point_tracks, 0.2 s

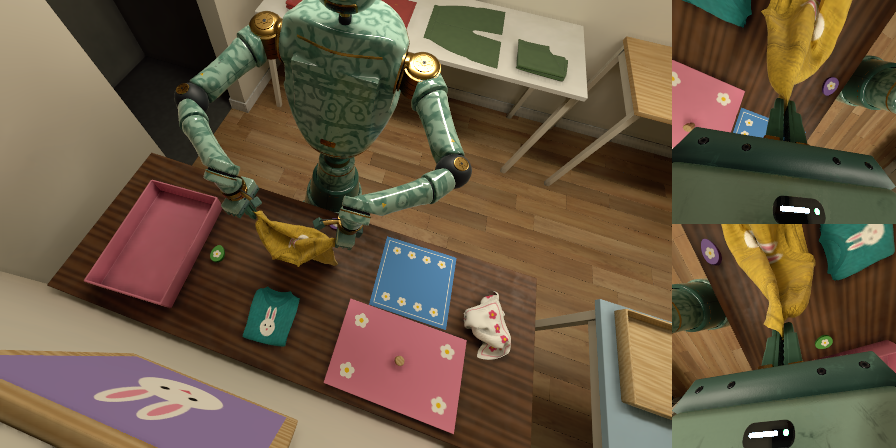R -263 -32 916, 14 48 86, -39 83 -40, 3. L 11 49 894, -19 40 90, 11 -90 42, 4. Base. Camera 1124, 5 -42 -90
0: (236.2, 191.3, 0.813)
1: (254.4, 210.1, 0.921)
2: (250.7, 216.1, 0.912)
10: (347.3, 223.7, 0.786)
11: (338.8, 235.3, 0.899)
12: (338.0, 242.4, 0.889)
base: (0.000, 0.000, 0.000)

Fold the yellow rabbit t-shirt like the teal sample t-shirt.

0: (234.8, 188.6, 0.801)
1: (253.5, 207.8, 0.909)
2: (249.5, 214.2, 0.899)
10: (347.6, 221.9, 0.775)
11: (339.0, 233.9, 0.887)
12: (338.2, 241.1, 0.877)
